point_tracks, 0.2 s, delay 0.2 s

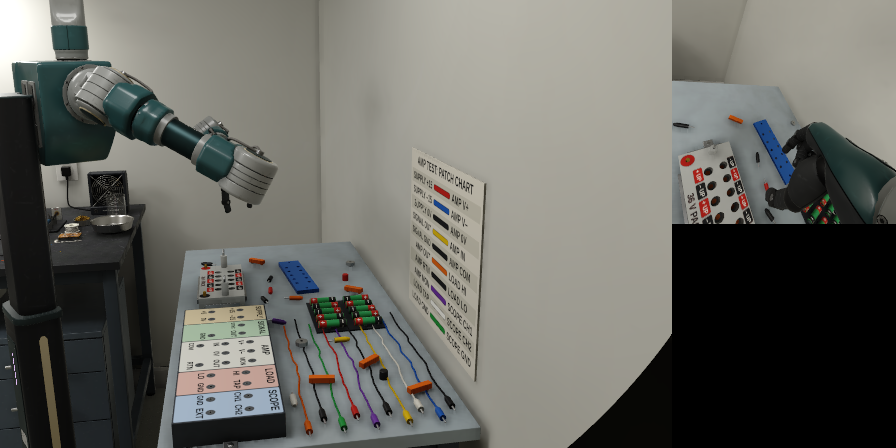R -253 -49 1743, 0 97 26, 68 -19 71, 37, tips 15 11 125, 16 81 125, 6 44 74, -10 40 66, -21 39 60. Base. Camera 627, -1 -97 -26
0: (236.8, 158.8, 1.713)
1: (229.8, 206.0, 1.723)
2: (246.8, 202.4, 1.763)
3: (0.015, 0.011, 0.125)
4: (0.016, 0.081, 0.125)
5: (0.006, 0.044, 0.074)
6: (-0.010, 0.040, 0.066)
7: (-0.021, 0.039, 0.060)
base: (0.000, 0.000, 0.000)

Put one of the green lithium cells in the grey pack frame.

0: (259.7, 183.4, 1.686)
1: (256.7, 230.6, 1.703)
2: (265.5, 227.5, 1.731)
3: (0.015, 0.026, 0.125)
4: (0.016, 0.069, 0.126)
